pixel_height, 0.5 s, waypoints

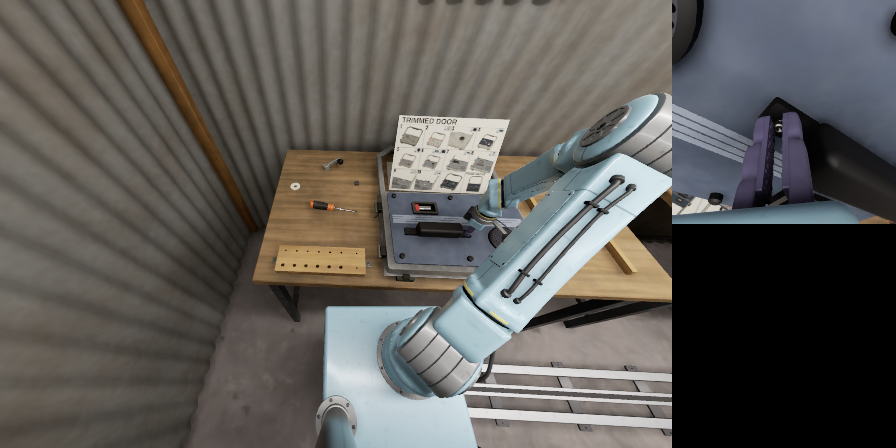R 455 646 418, 0 100 0, -68 0 -73, 8. Base. Head 0 55. Camera 741, 0 82 57, 100 0 0

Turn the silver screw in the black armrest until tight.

R467230094500635500492
